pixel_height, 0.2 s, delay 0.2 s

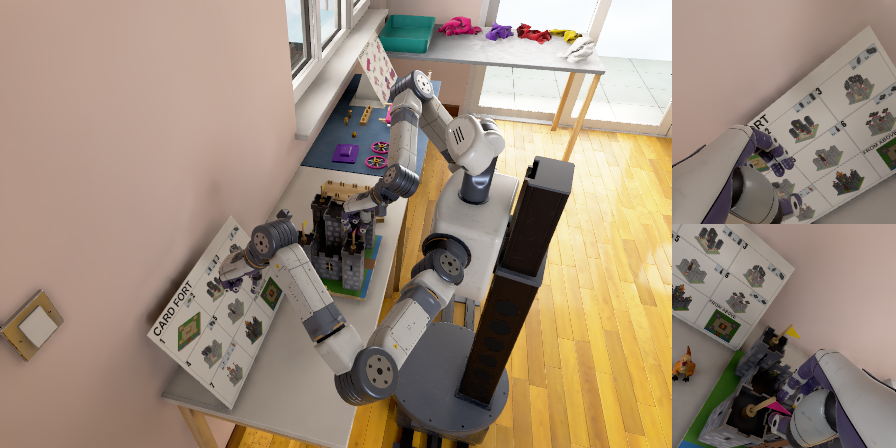R 37 832 934, -5 100 3, -93 -6 36, 5, tips 15 32 124, 15 62 125, 7 43 73, -9 40 65, -21 39 59. L -231 788 687, 0 100 0, 96 0 -26, 27, tips 15 -26 124, 24 -68 125, 7 -68 125, -10 -40 66, -22 -39 59. Base. Camera 1060, -1 65 76, 100 2 0

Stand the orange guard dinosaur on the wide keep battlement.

R354224247500500500501t500500500i500501500m500501502r500500502l500500500 L244286272500500500501t500500500i500501500m500501500r500499499l501500499 B500500500
